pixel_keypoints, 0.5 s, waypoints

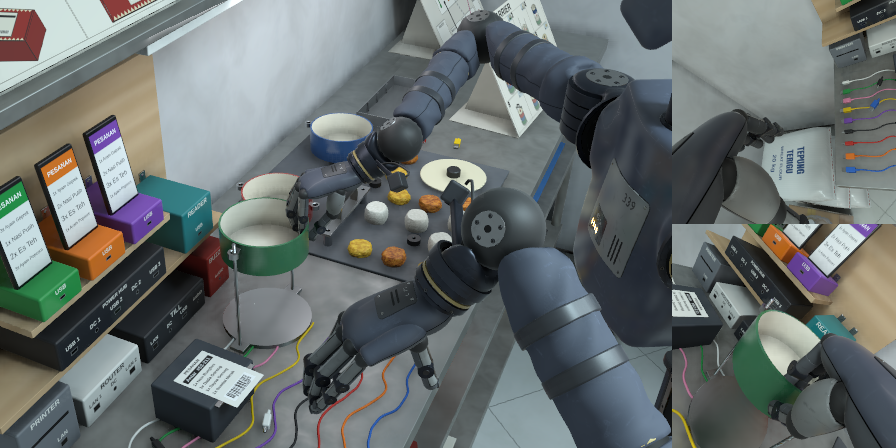R -50 14 1377, -30 82 48, -94 -17 -29, 0, tips 15 37 124, 22 51 126, 5 51 124, -13 55 121, -27 65 109. L 38 161 831, -2 83 56, 100 -3 8, 96, tips 15 12 123, 21 -106 124, 4 -106 125, -13 -107 122, -28 -104 102. Base. Camera 973, 2 -83 -56

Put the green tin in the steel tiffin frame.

R490484535475571533464569533t502520492i498489496m500497499r501499500l500501500 L543596499 B500500500
